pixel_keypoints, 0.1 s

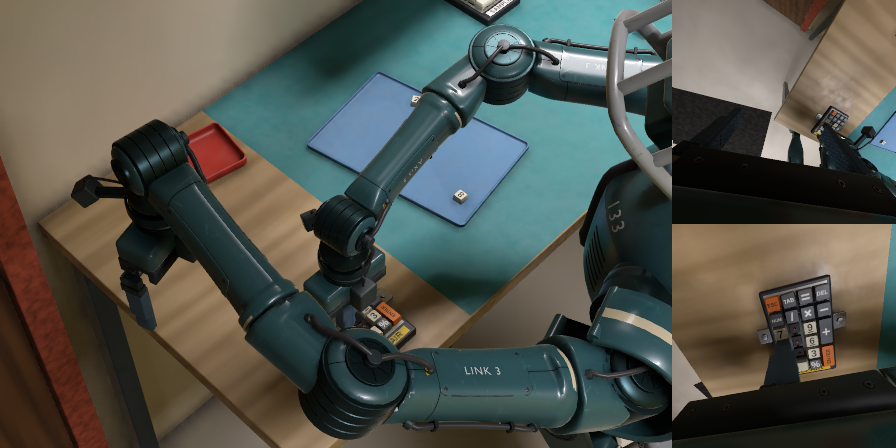R 13 132 1551, 1 63 78, 71 -56 44, 0. L -182 64 1275, 2 62 78, 48 -69 54, 110. Base. Camera 1340, -2 -62 -78

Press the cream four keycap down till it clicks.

R507572507502655506514639507 L324485501369524501306646501 B500500500
